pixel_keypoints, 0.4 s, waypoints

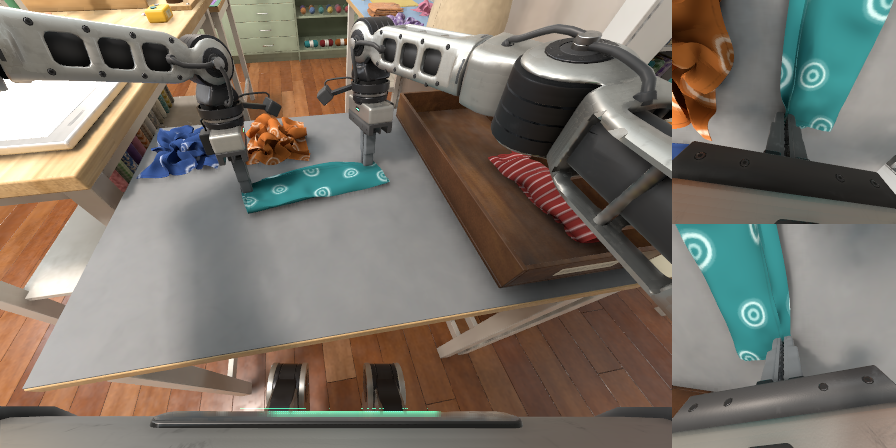R 68 -145 533, 4 75 66, -29 -62 73, 3. L -181 -79 484, 4 75 66, 30 62 -72, 3. Base. Head 0 53. Camera 352, 0 -61 -80

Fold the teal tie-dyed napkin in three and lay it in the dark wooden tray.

R533313493533405491528396500 L390348491410445489410434498 B500500500
